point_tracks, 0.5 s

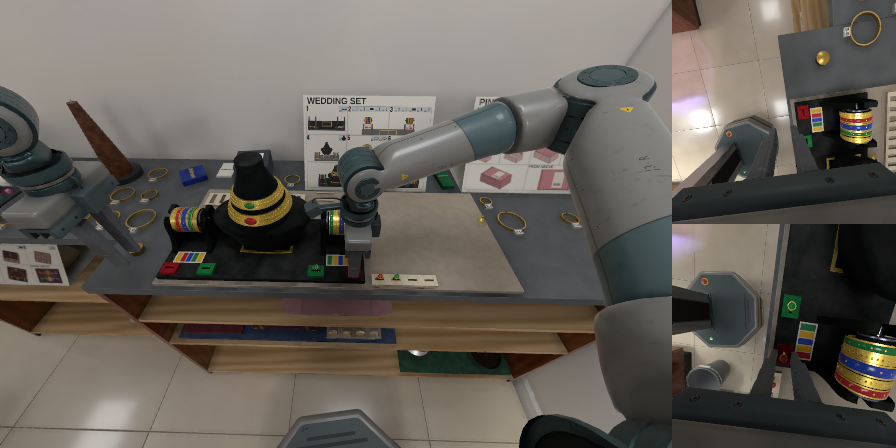R 41 100 590, 0 70 72, 2 -72 70, 24. L -405 57 478, 0 70 72, 2 -72 69, 24. Base. Head -6 46. Camera 549, 0 -69 -72
0: (355.3, 231.3, 0.504)
1: (352.5, 273.3, 0.574)
2: (352.1, 257.7, 0.605)
10: (78.0, 206.5, 0.391)
11: (131.4, 243.9, 0.493)
12: (117.3, 262.5, 0.462)
base: (0.000, 0.000, 0.000)
head: (-0.108, 0.799)

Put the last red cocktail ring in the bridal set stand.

0: (356.3, 226.5, 0.494)
1: (353.3, 269.8, 0.565)
2: (352.7, 254.1, 0.596)
10: (90.1, 207.2, 0.394)
11: (140.8, 244.3, 0.495)
12: (127.3, 262.8, 0.464)
